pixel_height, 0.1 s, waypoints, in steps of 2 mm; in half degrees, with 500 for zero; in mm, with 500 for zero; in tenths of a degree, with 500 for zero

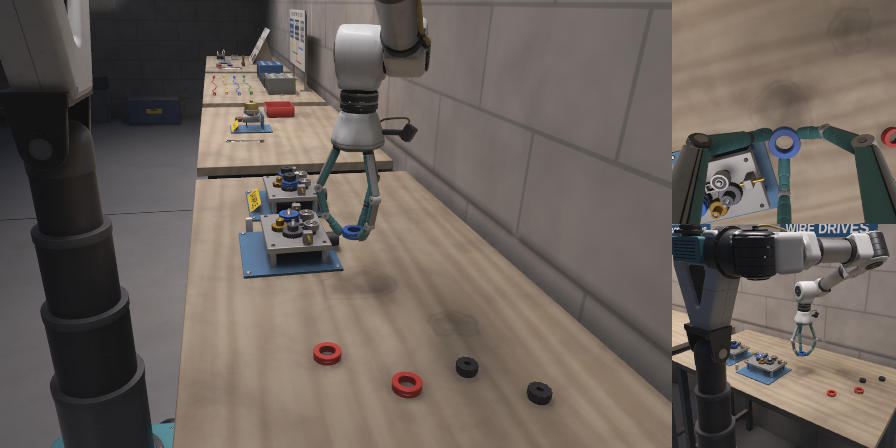R 40 355 837, 0 100 0, -54 0 -84, 34, tips 0 -23 199, 21 12 199, -21 12 199. Base. Camera 1281, 1 38 92, 100 -2 0

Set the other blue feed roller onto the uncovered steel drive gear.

R312205472500500499486t500511497i485491495m516491495 B500500500
